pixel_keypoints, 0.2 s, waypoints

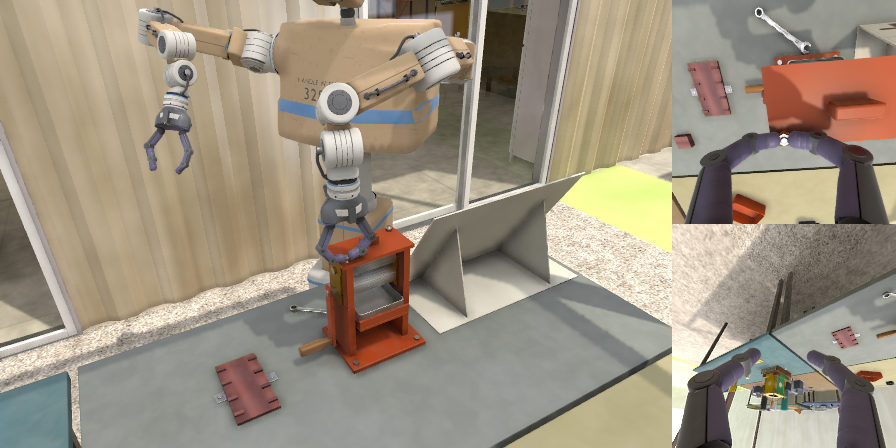R -427 -144 1229, -14 99 -3, 97 13 -19, 54, tips 0 -35 146, 0 35 146. L 21 73 963, 5 87 48, 91 -24 34, 7, tips 0 12 129, 0 -11 130. Base. Camera 788, -5 -87 -49

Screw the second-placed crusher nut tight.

R338344500317411501345416499t500500500i500501500 L507473500514554494505553506t500488492i500519487 B500500500
